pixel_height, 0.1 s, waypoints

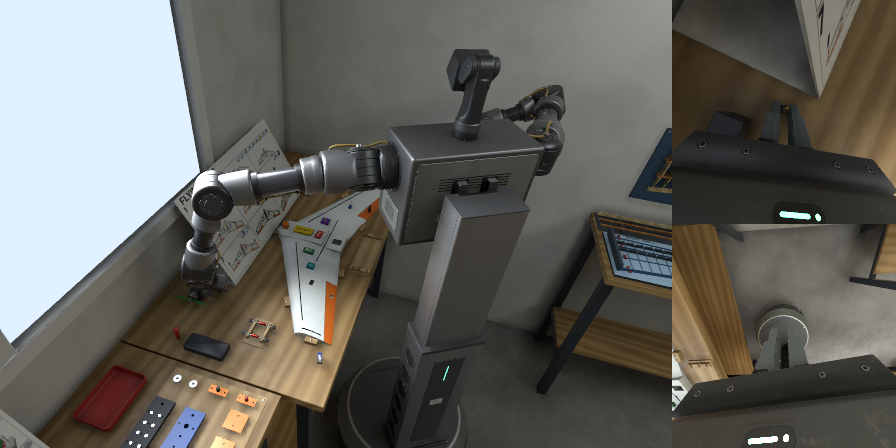R 544 945 1409, 0 100 0, 99 0 -14, 12. L -351 1093 1008, 5 85 53, 100 0 -9, 11. Base. Camera 1116, 3 62 78, 100 -4 0

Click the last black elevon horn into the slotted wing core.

R462192172500501500500 L216284049499500500489 B500500500
